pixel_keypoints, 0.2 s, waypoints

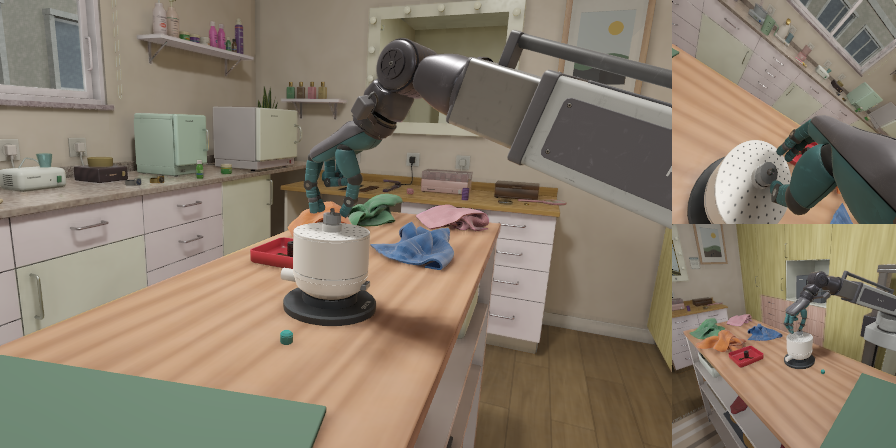R -9 -27 707, -4 97 23, -81 -16 57, 33, tips 11 24 121, 23 72 123, 7 72 122, -8 31 78, -18 32 70. Base. Camera 284, 3 -98 -22

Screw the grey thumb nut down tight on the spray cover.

R493356487506480485476471490t507495501i500500500m500500500r500500500l500500500 B500500500
